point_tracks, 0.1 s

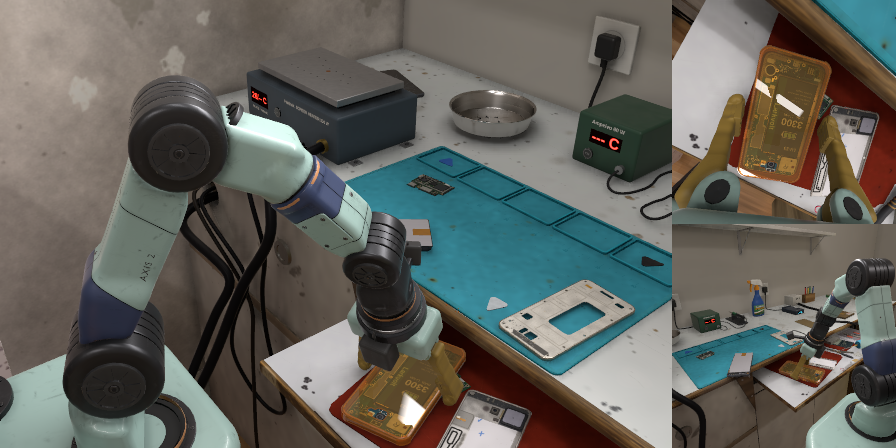R 81 166 808, 21 64 74, 84 27 -47, 91. Camera 1283, -1 -85 -52
0: (391.4, 312.6, 0.718)
1: (364.8, 353.1, 0.834)
2: (453.1, 389.3, 0.782)

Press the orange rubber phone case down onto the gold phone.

0: (390.7, 301.7, 0.712)
1: (362.1, 343.2, 0.829)
2: (455.2, 380.7, 0.774)
